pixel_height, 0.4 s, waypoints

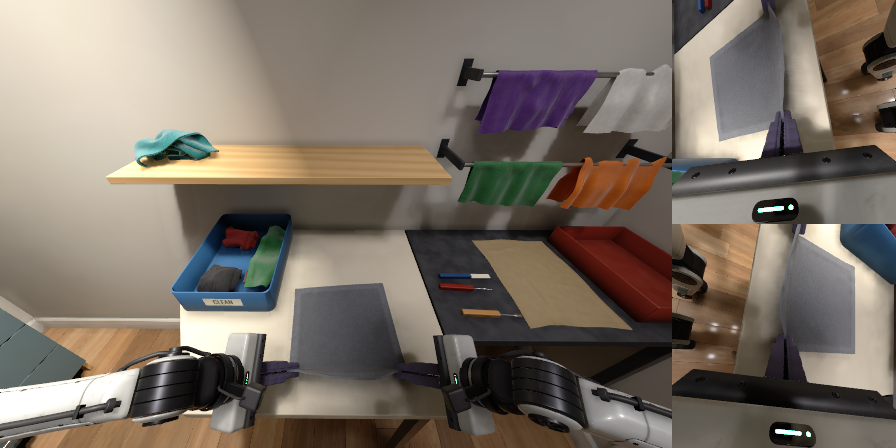R 146 546 188, -44 82 37, 1 -40 92, 3. L -96 545 190, 44 82 36, -1 40 -91, 3. Base. Head 0 38. Camera 576, 0 61 79, 100 0 0

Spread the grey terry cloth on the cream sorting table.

R403370030500500500531 L291369031500500500528
